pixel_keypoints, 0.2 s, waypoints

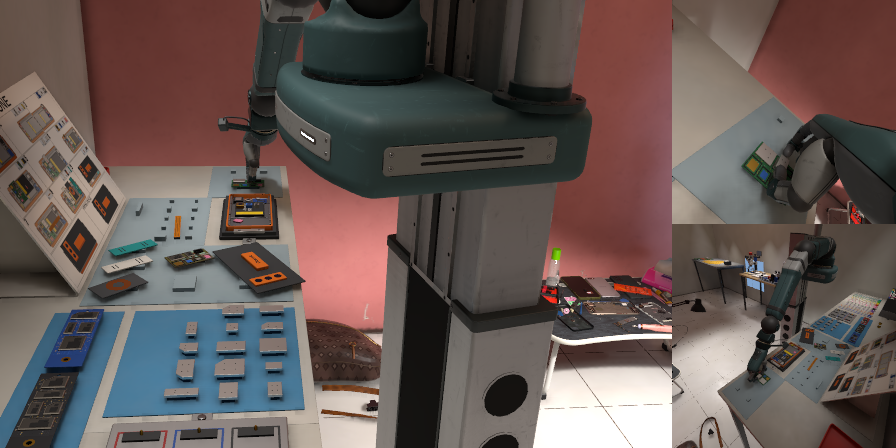R -190 -99 1584, -10 93 34, -16 -36 92, 8, tips 18 31 106, 18 63 107, 7 45 63. Base. Camera 527, 3 -93 -38

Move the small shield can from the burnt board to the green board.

R418356502413437504414434499t501505498i501495498m500500501 B500500500
